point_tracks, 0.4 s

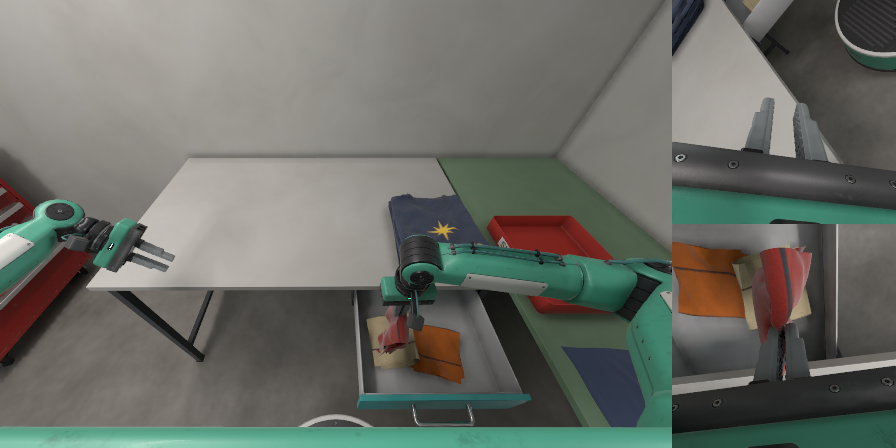R 155 213 605, 0 70 71, -100 2 -2, 4. L -420 94 608, 77 48 43, -55 83 6, 20. Base. Head 0 45. Camera 1470, 0 -71 -71
0: (408.6, 283.8, 0.520)
1: (403.1, 309.5, 0.606)
2: (393.2, 309.8, 0.605)
10: (108.4, 239.0, 0.557)
11: (160.5, 267.8, 0.609)
12: (168.8, 254.5, 0.607)
base: (0.000, 0.000, 0.000)
head: (0.001, 0.785)

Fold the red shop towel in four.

0: (392.0, 287.3, 0.551)
1: (389.0, 311.3, 0.637)
2: (379.0, 312.0, 0.635)
head: (0.001, 0.786)
